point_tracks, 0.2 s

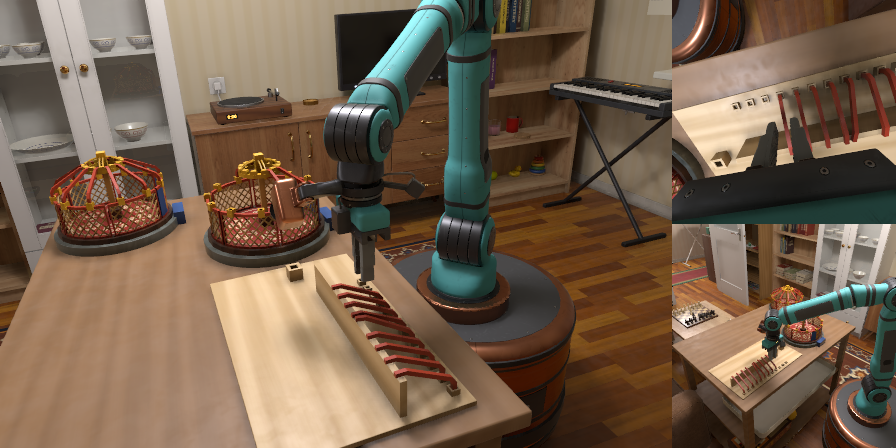R 45 75 821, 6 91 40, 33 36 -87, 18. Base. Camera 489, -6 -91 -40
0: (359.9, 200.2, 0.773)
1: (358.4, 264.2, 0.838)
2: (367.2, 274.5, 0.805)
base: (0.000, 0.000, 0.000)

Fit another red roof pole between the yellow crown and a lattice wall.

0: (359.7, 204.7, 0.776)
1: (358.2, 268.0, 0.841)
2: (367.0, 278.5, 0.808)
